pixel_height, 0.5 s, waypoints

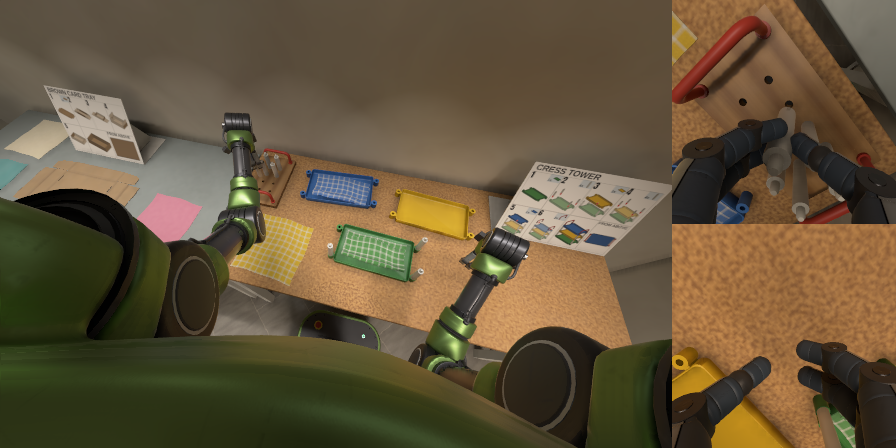R 452 723 247, 0 100 1, -74 0 -67, 20, tips 0 -19 145, 12 18 146, -12 18 146. L -336 714 651, 4 100 -7, -51 8 86, 6, tips 0 13 144, 12 -6 145, -12 -15 146. Base. Camera 845, 0 89 46, 100 0 0

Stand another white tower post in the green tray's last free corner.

R469257123t500500500i500500500m500500500 L255157176500502500494t500481491i500511495m500520491 B500500500
